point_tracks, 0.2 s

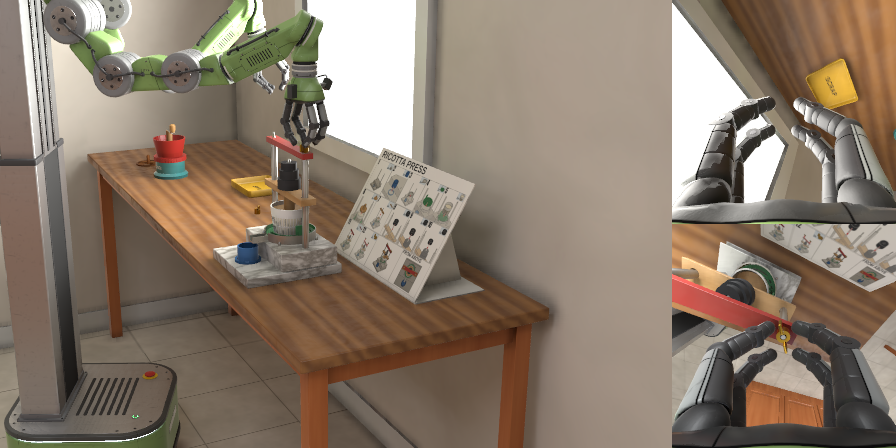R -73 -199 2116, -1 95 30, 77 19 -61, 18, tips 18 -17 147, 18 16 146, -18 17 147, -18 -17 146. L -184 -425 2765, 31 86 39, -94 24 22, 20, tips 18 18 147, 18 -18 146, -18 -18 146, -18 18 147. Base. Camera 1540, 0 -95 -30
0: (303.6, 87.6, 2.080)
1: (297.9, 137.4, 2.127)
2: (309.9, 139.6, 2.105)
3: (0.018, -0.017, 0.147)
4: (0.018, 0.016, 0.146)
5: (-0.018, 0.017, 0.147)
6: (-0.018, -0.017, 0.146)
10: (261.7, 48.4, 2.718)
11: (269.2, 86.8, 2.770)
12: (281.2, 83.3, 2.761)
13: (0.018, 0.018, 0.147)
14: (0.018, -0.018, 0.146)
15: (-0.018, -0.018, 0.146)
16: (-0.018, 0.018, 0.147)
base: (0.000, 0.000, 0.000)

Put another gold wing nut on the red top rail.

0: (299.5, 79.0, 2.072)
1: (294.7, 129.6, 2.117)
2: (307.0, 131.3, 2.095)
3: (0.019, -0.017, 0.147)
6: (-0.018, -0.016, 0.146)
10: (259.4, 60.6, 2.711)
11: (266.5, 99.2, 2.761)
12: (278.7, 95.7, 2.752)
14: (0.018, -0.019, 0.146)
15: (-0.018, -0.018, 0.147)
